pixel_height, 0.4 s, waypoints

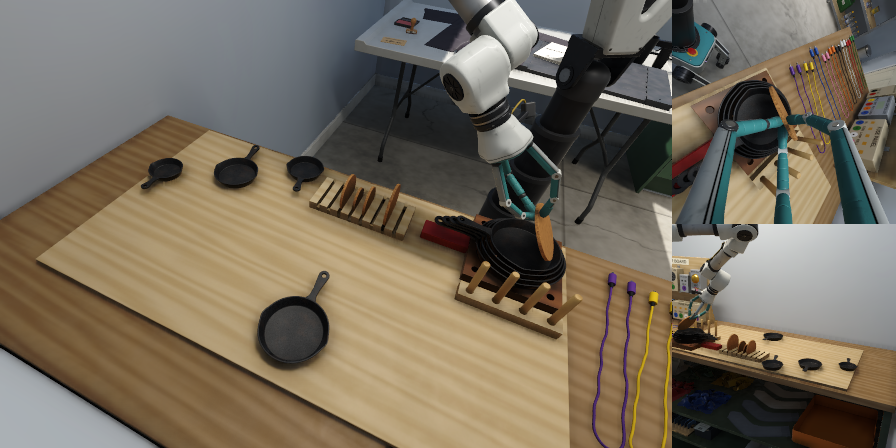R 399 435 449, 61 75 -27, 1 -35 -94, 1, tips 0 -7 199, 9 5 200, -5 0 199. Base. Camera 596, 4 73 68, 100 -6 0

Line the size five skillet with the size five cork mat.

R532218146497496501512t500513495i478485489m519491491 B500500500
